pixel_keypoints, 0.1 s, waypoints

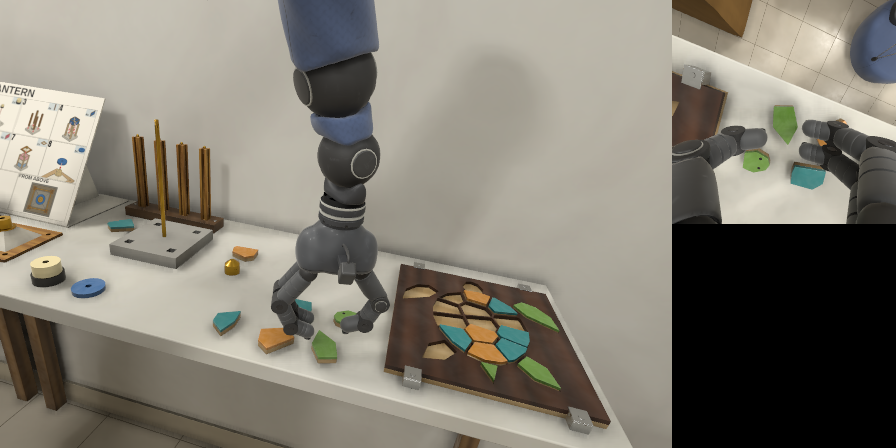R -14 157 575, -11 91 39, -99 -7 -12, 39, tips 0 -31 159, 15 30 161, -15 29 161. Base. Camera 409, 11 -91 -39

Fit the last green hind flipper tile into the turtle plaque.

R498559507510664507469662506t500500500i500500500m500500500 B500500500
